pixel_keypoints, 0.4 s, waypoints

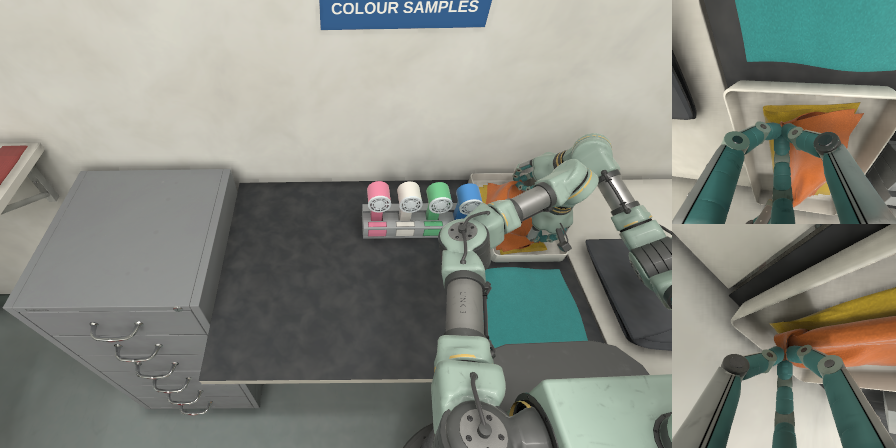R 534 -128 1166, -27 16 95, -86 40 -31, 2, tips 0 -8 146, 8 6 148, -6 5 147. L 524 33 1042, 14 51 85, -85 51 -17, 0, tips 0 5 147, 8 -7 147, -3 -5 145. Base. Camera 892, -2 -63 -78

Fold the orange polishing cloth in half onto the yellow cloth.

R715417503688431505680438502t500518490i476485483m522486483 L716482504697524502707513504t500481489i478515484m518513486 B500500500
